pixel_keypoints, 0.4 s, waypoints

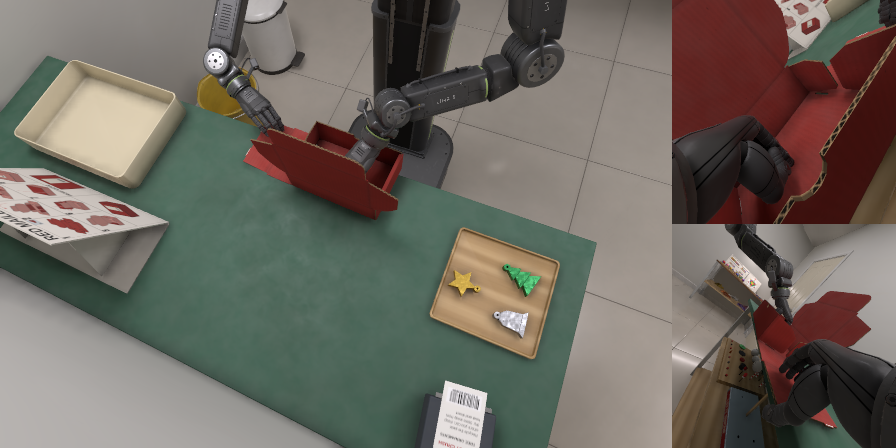R -162 -260 1036, 40 63 66, 53 42 -73, 45, tips 13 10 105, 18 68 105, 3 68 105, -10 68 102, -23 70 92. L 37 -116 958, -2 44 90, 73 -61 31, 0, tips 18 -37 68, 14 -41 105, 5 -36 62, -8 -34 55, -19 -32 50. Base. Camera 869, -9 -35 -93

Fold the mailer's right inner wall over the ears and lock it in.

R411283456433341457442348461t500500500i500500500m500500500r500500500 L517386507517427506511434506t501500501i498488502m500500500r500500500l500500500 B500500500
